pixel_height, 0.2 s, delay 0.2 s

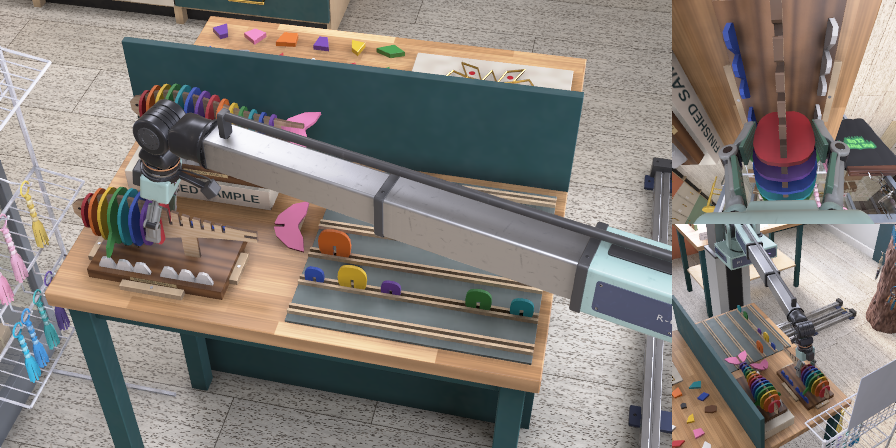R -362 1291 1323, -16 99 4, -25 0 -97, 68. Base. Camera 1384, -3 70 71, 100 4 0

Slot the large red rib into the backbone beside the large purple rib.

R160220094500500500513 B500500500
